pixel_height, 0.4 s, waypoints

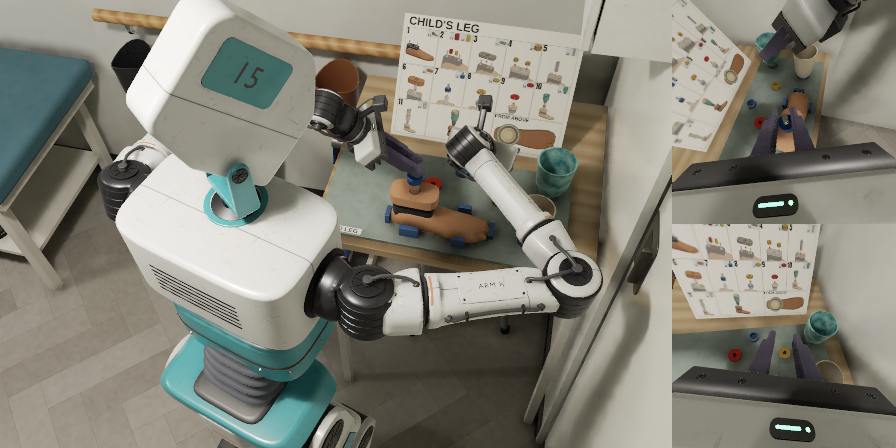R 260 1080 990, 36 71 60, 86 -1 -51, 32. L 89 1082 961, 68 73 6, 9 0 -100, 22. Base. Camera 1285, -6 80 60, 100 7 0

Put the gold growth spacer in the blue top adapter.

R497162155498517502522 L413137223499511494500 B500500500
